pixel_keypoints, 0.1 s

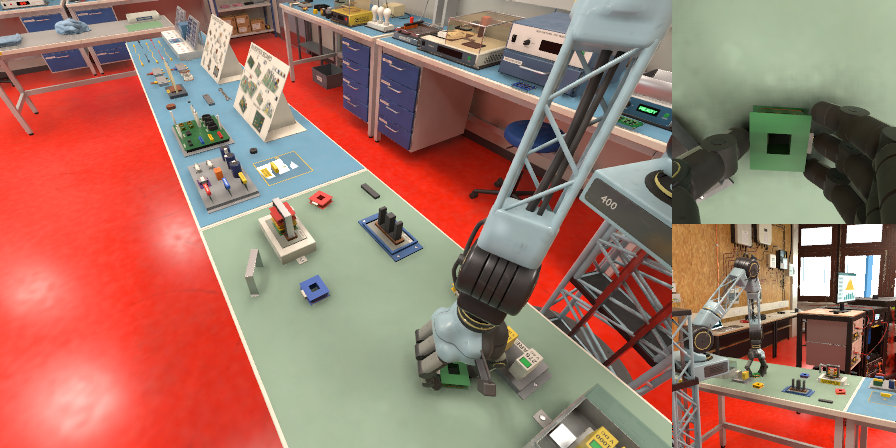R 220 272 622, 2 74 68, -100 -4 8, 57, tips 0 -42 176, 30 32 178, 0 38 179, -30 30 178. Base. Camera 653, -3 -73 -68

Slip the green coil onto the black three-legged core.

R630659493630710494599706492t500515497i500494498m500493498r500494498 B500500500
